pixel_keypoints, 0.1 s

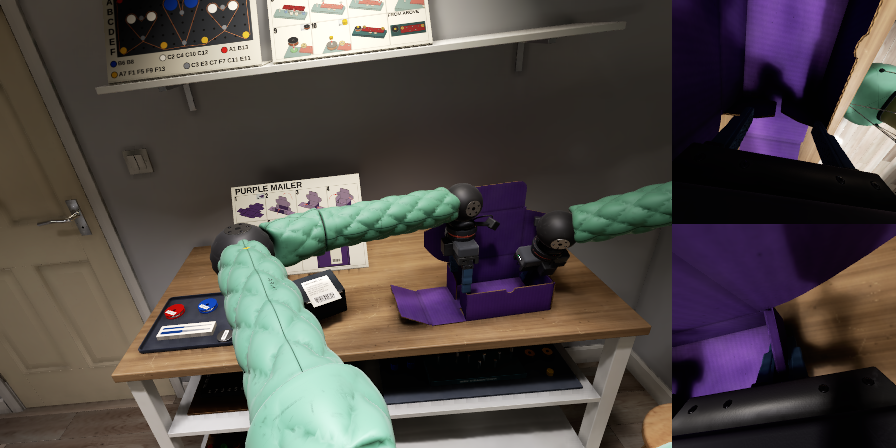R 521 140 1013, 8 61 79, 99 -13 0, 11. L 314 135 950, 12 89 45, 4 44 -90, 81. Base. Camera 675, -11 -88 -45

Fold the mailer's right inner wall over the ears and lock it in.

R704549510685586509694584509 L623520502629601499615563506 B500500500
